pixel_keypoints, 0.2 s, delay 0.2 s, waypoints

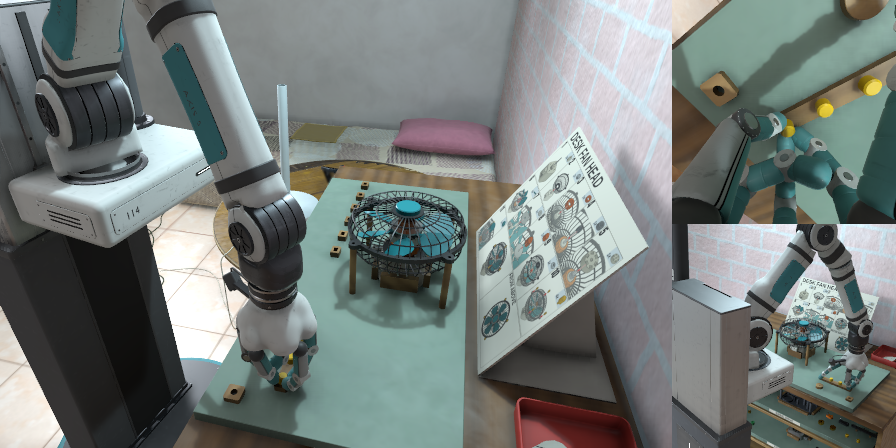R -77 216 658, 0 85 52, 99 9 -14, 8, tips 0 -10 146, 110 -36 130, 6 14 148, -5 10 146, 20 7 93. Base. Camera 567, 0 -85 -52

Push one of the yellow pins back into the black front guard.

R440629502438723501452726502t500501500i501500499m491480488r504487498l500500500 B500500500
